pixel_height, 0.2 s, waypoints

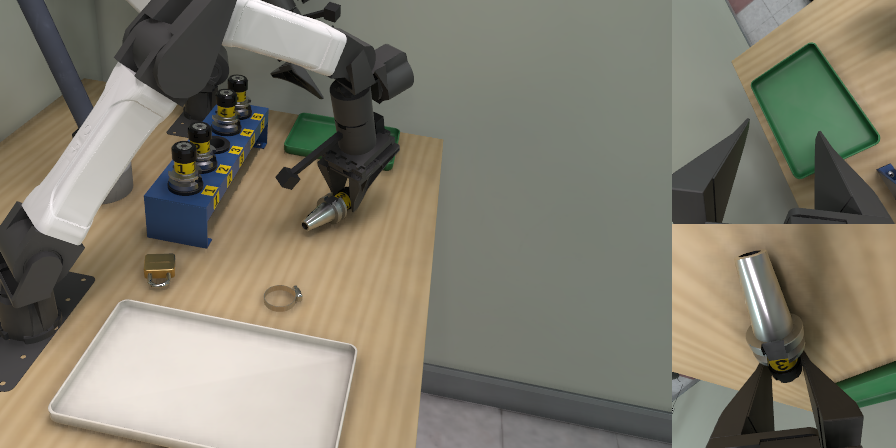R 71 562 862, 22 94 25, -76 0 65, 34. L 45 477 1122, 58 80 -16, -70 38 -61, 75. Camera 585, 6 58 82, 100 -10 0

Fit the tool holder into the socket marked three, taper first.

R341194036498500503489
